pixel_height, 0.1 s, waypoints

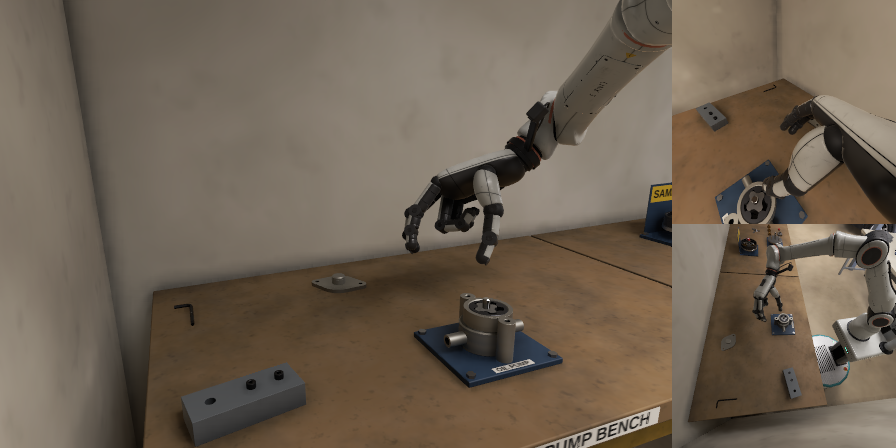R 183 245 744, -31 85 -44, -82 0 57, 102, tips 21 6 177, 33 127 178, 9 131 178, -14 57 94, -31 55 85. Base. Camera 399, -1 26 97, 100 3 0

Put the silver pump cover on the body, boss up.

R424250134511510493479t500512500i500489500m500488500r500501499l500500500 B500500500
